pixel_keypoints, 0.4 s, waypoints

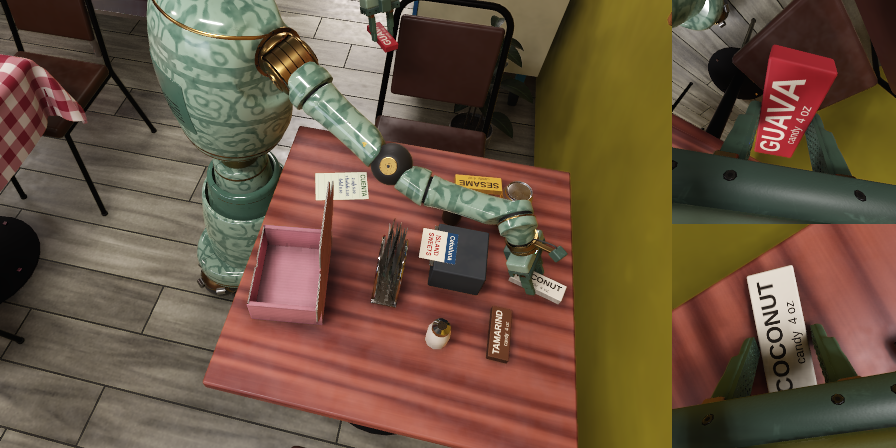R 470 132 1196, 42 69 59, -51 72 -47, 53. L 143 -584 1559, 15 78 61, 90 -36 24, 45. Base. Camera 1910, 0 -55 -83

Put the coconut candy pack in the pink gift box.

R686532500701566499692597502 L541157500553213499537220500 B500500500
